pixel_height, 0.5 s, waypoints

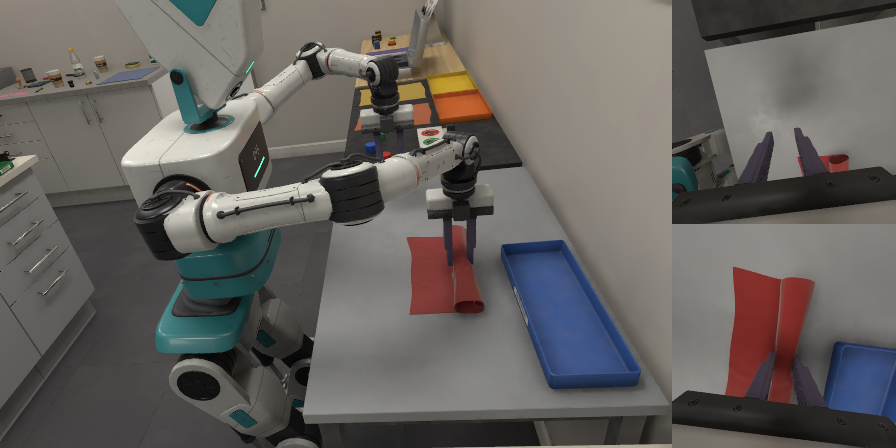R 179 635 848, 0 100 0, 100 0 -10, 31. L 68 539 1131, 0 100 0, 100 0 -9, 38. Base. Camera 672, -8 51 86, 99 15 0

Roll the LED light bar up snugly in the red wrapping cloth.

R459255043497500473486 L391170132500500501500 B499500500
